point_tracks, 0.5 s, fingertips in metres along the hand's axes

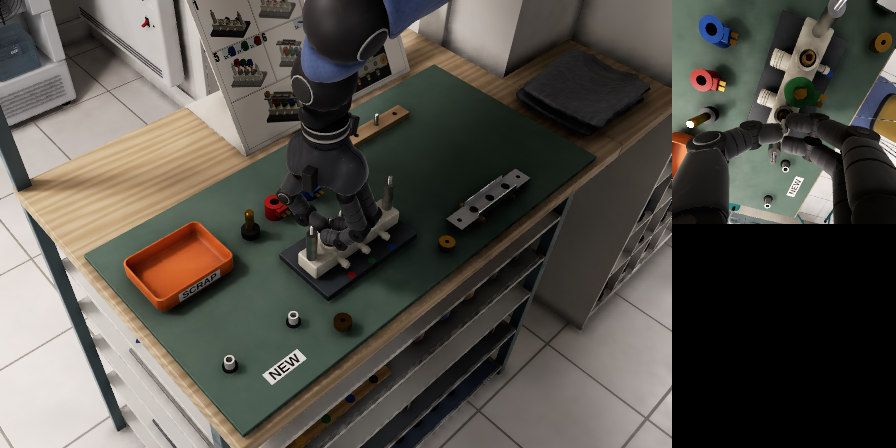R -12 11 963, 0 68 74, 87 35 -33, 0, tips 0 -12 158, 15 11 160, -15 8 159. Base. Camera 785, 4 -69 -72
0: (325.5, 168.7, 0.875)
1: (320.7, 228.2, 0.967)
2: (333.0, 233.2, 0.960)
3 thumb: (0.000, -0.012, 0.158)
4 index: (0.015, 0.011, 0.160)
5 middle: (-0.015, 0.008, 0.159)
base: (0.000, 0.000, 0.000)

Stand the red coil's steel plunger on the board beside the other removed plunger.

0: (328.6, 124.7, 0.839)
1: (323.4, 190.9, 0.930)
2: (336.1, 195.8, 0.924)
3 thumb: (0.000, -0.011, 0.157)
4 index: (0.015, 0.008, 0.159)
5 middle: (-0.015, 0.009, 0.159)
